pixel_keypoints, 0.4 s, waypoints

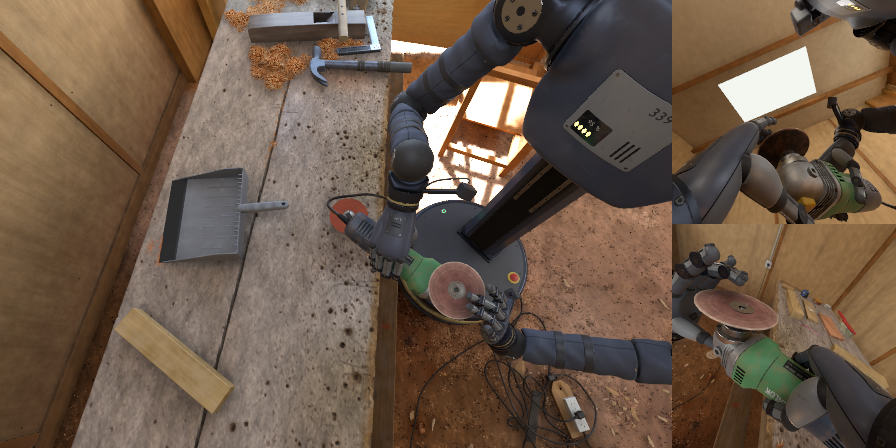R 133 80 677, 15 53 84, -41 80 -44, 37, tips 26 21 123, 19 77 125, 3 69 125, -12 66 121, -27 86 110. L 227 135 610, -90 -43 -4, -18 29 94, 96, tips 18 23 119, 25 -133 108, 4 -109 125, -13 -110 120, -36 -121 88. Camera 793, -1 -38 -92

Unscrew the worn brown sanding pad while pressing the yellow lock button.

R558513495562546488558573494t496552473i501465488m501485494r500496498l501502500 L665673478603608500633606495t499500500i500500500m500500500r500500500l500500500
